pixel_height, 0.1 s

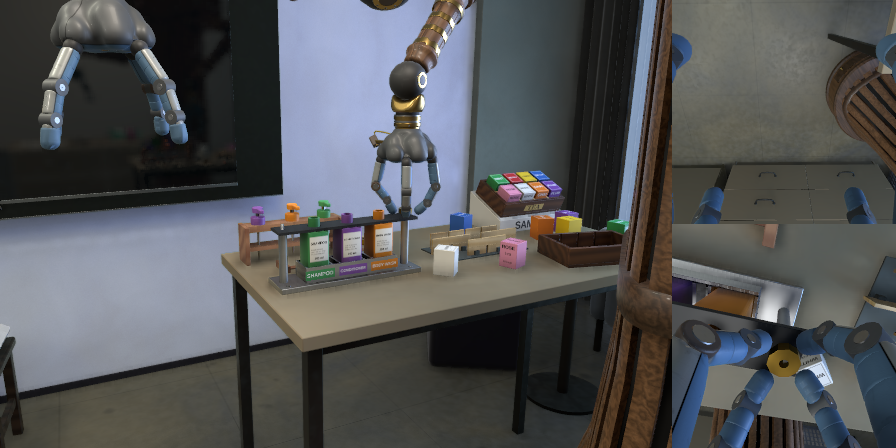R 159 269 1268, 1 100 0, 99 -1 -12, 38, tips 0 -29 179, 29 0 179, 0 29 179, -28 0 179. L -317 58 807, 0 100 0, 34 0 94, 195, tips 0 110 179, 110 0 179, 0 -110 179, -110 0 179. Base. Camera 418, 0 24 97, 100 0 0

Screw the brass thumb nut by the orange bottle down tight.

R405206149500484500490t500505500i496500500m500495500r505500500 L112129360500500500500 B500500500
